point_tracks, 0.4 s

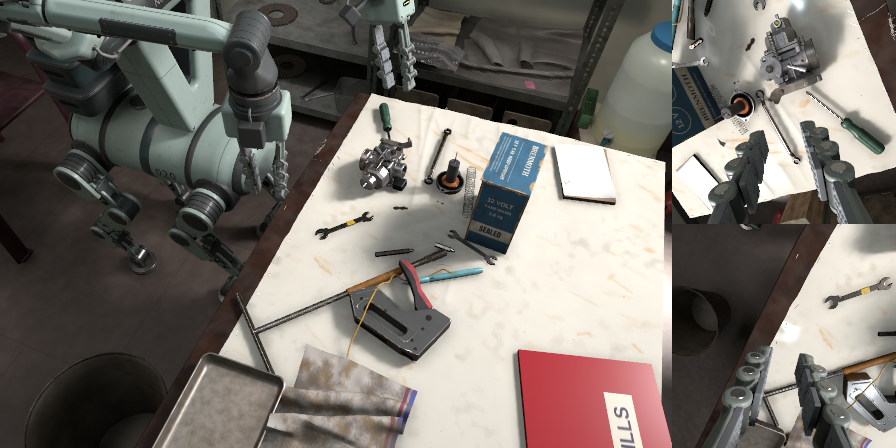R -106 -62 822, -1 62 79, 99 9 -6, 24. L 113 -269 988, 22 77 60, -74 -26 61, 33. Camera 793, 0 -62 -78
0: (257.8, 122.2, 0.728)
1: (251.7, 181.1, 0.824)
2: (280.3, 183.5, 0.821)
10: (386.3, 11.1, 0.916)
11: (385.1, 75.5, 1.004)
12: (408.7, 78.3, 0.972)

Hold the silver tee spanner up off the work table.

0: (292.5, 169.9, 0.739)
1: (285.9, 217.8, 0.841)
2: (309.0, 230.3, 0.825)
10: (386.9, 35.8, 0.912)
11: (388.7, 104.0, 0.983)
12: (417.2, 98.7, 0.963)
